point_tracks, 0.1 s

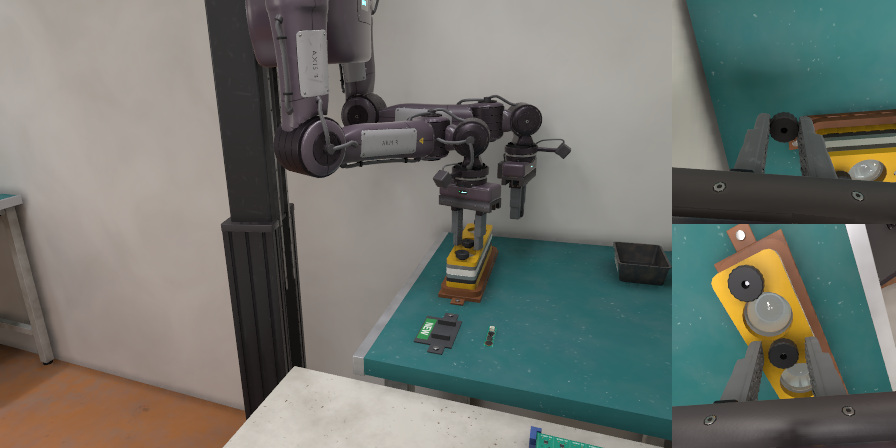R 266 34 1010, 5 95 30, -72 -18 67, 36. L 413 -28 1146, 5 95 31, -56 28 -78, 24. Base. Camera 446, -5 -95 -31
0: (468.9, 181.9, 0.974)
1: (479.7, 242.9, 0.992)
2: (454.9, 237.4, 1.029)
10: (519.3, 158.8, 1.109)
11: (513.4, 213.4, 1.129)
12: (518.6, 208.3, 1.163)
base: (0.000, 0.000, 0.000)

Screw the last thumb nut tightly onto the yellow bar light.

0: (468.8, 181.7, 0.974)
1: (481.5, 240.5, 1.002)
2: (452.9, 239.3, 1.018)
10: (519.3, 158.8, 1.109)
11: (514.0, 212.8, 1.132)
12: (518.1, 208.8, 1.159)
